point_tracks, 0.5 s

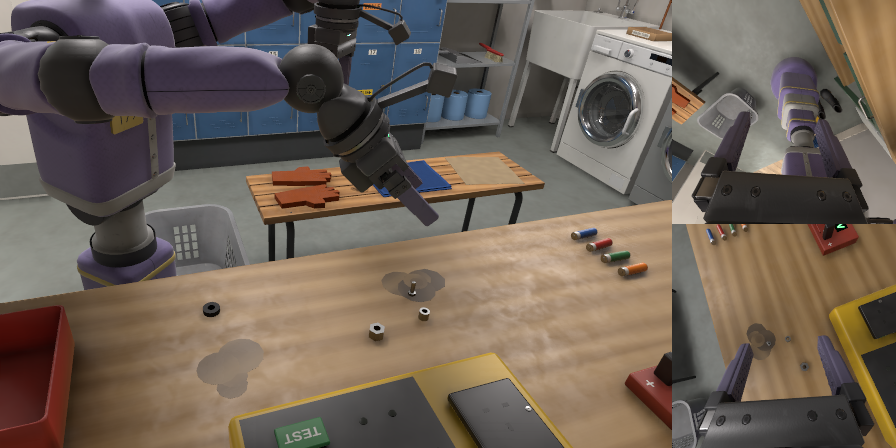R 92 -32 558, 66 61 45, 8 54 -84, 68. L -5 -216 785, -7 84 53, -43 46 -78, 68. Camera 452, 6 -85 -53
0: (348.1, 120.3, 0.504)
1: (408.9, 176.9, 0.595)
2: (425.9, 215.1, 0.521)
10: (337.1, 5.1, 0.721)
11: (319.4, 93.7, 0.751)
12: (343.5, 80.2, 0.819)

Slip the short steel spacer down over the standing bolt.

0: (344.0, 165.9, 0.531)
1: (402.8, 213.4, 0.622)
2: (418.2, 254.6, 0.548)
10: (334.6, 41.2, 0.748)
11: (317.8, 125.5, 0.778)
12: (341.2, 109.8, 0.846)
